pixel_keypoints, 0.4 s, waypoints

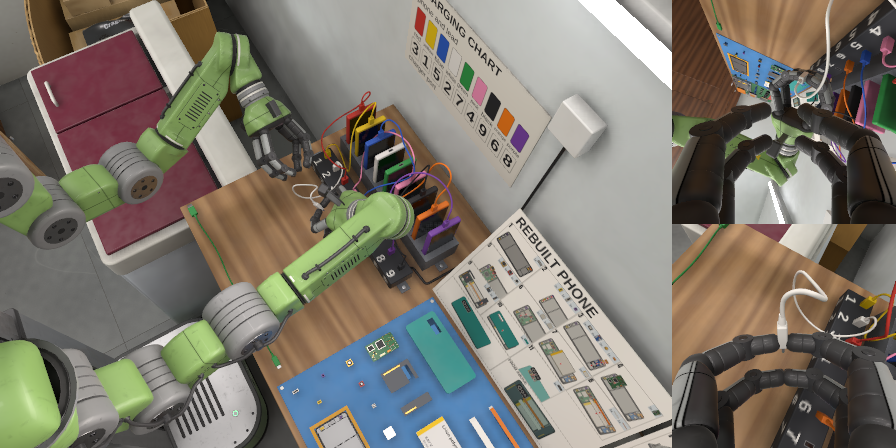R -23 -24 1168, -45 -4 89, 51 -83 22, 3, tips 18 -10 130, 18 9 130, -18 5 129, -18 -6 129. L -86 -114 1088, 48 86 16, 69 -48 54, 24, tips 19 20 146, 18 -20 146, -18 -19 147, -18 20 147. Base. Camera 1172, -2 -42 -91

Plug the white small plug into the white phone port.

R526497488491476478496468478t500505497i500491495m500493495r500507496 L434344490476411484456431495t500500500i500499500m500501500r500500500 B500500500
